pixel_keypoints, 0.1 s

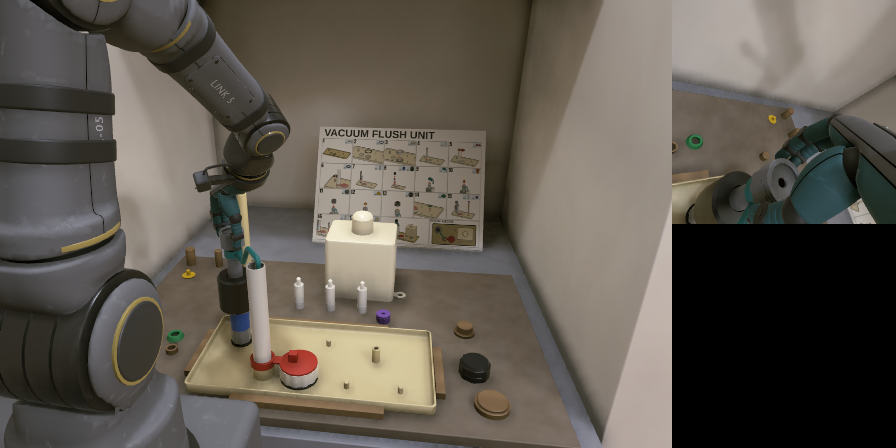R -164 18 754, 0 93 38, -55 -32 78, 43, tips 13 11 105, 17 67 105, 3 67 106. Base. Camera 541, 0 -92 -40

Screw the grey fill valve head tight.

R387404497414520521375511479t500500500i500499500m500500500 B500500500
